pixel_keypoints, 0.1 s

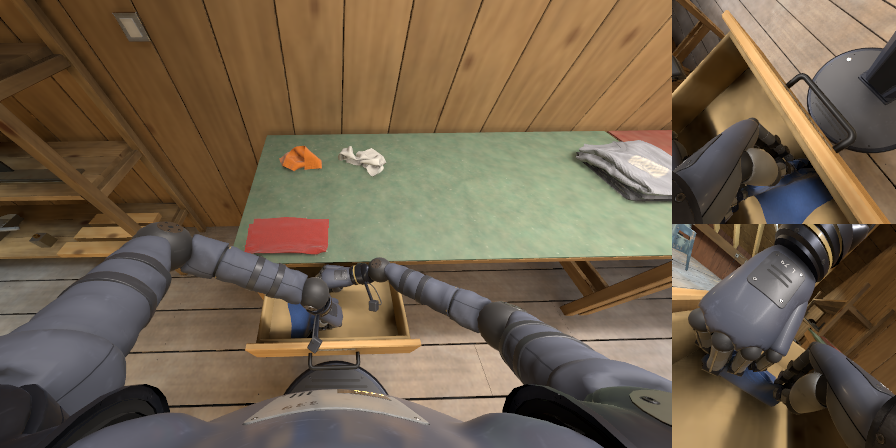R -54 227 748, -47 56 68, -88 -28 -38, 0, tips 15 38 125, 20 52 126, 4 51 126, -13 47 122, -28 49 110. L -52 309 683, -48 55 69, -88 -28 -39, 0, tips 14 -41 125, 20 -53 126, 4 -52 125, -12 -48 122, -28 -49 109. Base. Head 0 52. Camera 1453, 0 -62 -79

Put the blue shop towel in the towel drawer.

R503581515489602514483601514t504535482i499478490m500490495r500499500l500501500 L505635516483650514489651514t506464481i499520490m501509495r500501500l500499500 B500500500
